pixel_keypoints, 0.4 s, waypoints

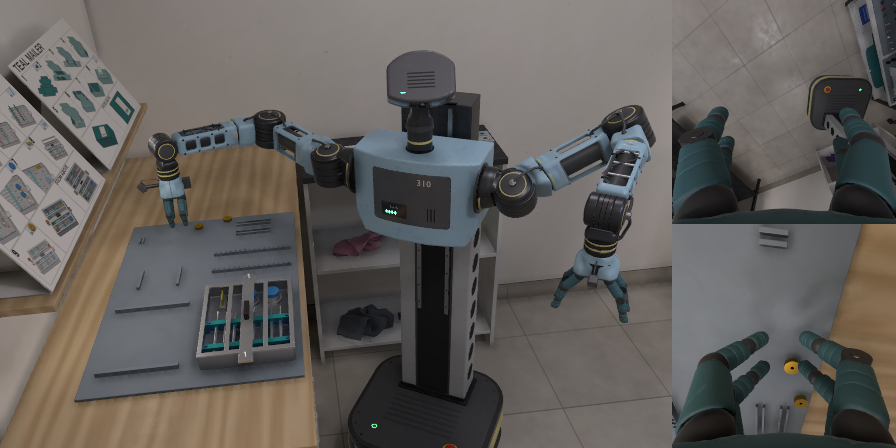R -451 -17 1872, 7 86 51, -20 -49 85, 31, tips 19 -23 131, 19 24 131, -19 24 131, -19 -24 130. L 524 165 1345, 7 86 51, -90 -17 41, 112, tips 19 66 131, 19 -66 131, -19 -66 131, -19 66 131. Base. Camera 980, -6 -86 -51

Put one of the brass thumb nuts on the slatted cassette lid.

R337432495345496494344481498t500500500i500500500m500500500r500501500 L764552497723613497790635498 B524560438
